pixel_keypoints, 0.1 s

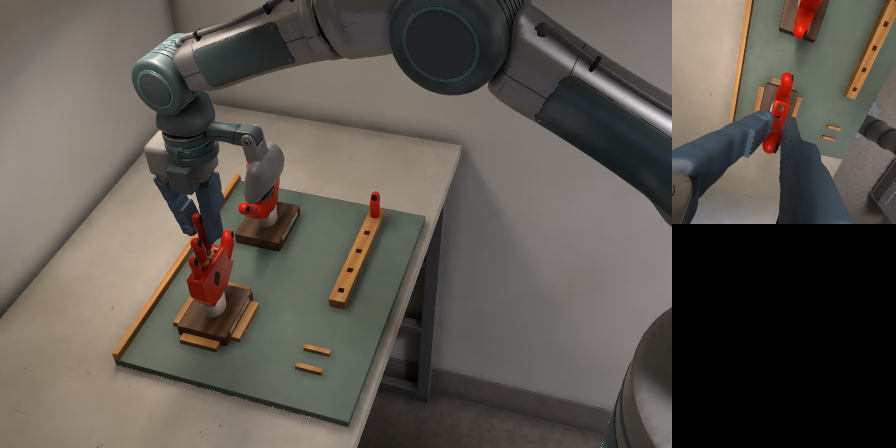R -175 8 1085, 7 75 65, 94 17 -29, 15. Camera 902, -3 -75 -66

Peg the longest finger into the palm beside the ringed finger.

R360408501369509499382513503
